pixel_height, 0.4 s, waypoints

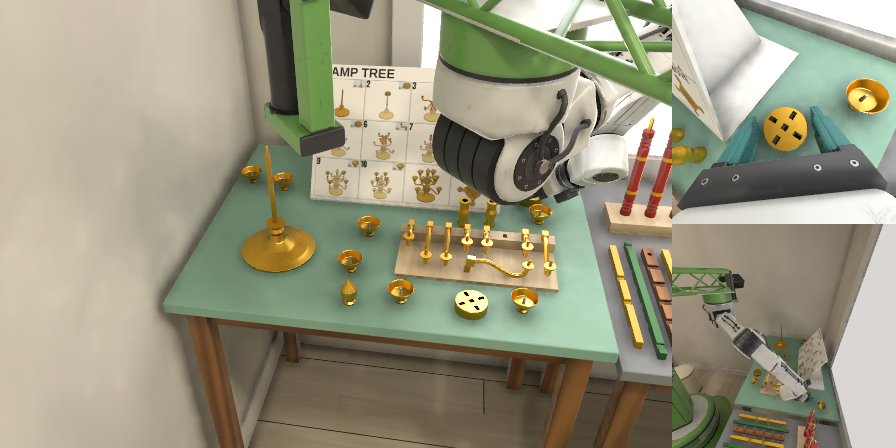R 396 742 1119, -38 70 61, 84 -1 54, 72. Base. Camera 765, -2 59 81, 100 4 0

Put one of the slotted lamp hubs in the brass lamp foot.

R528190023500500500462 B500500500
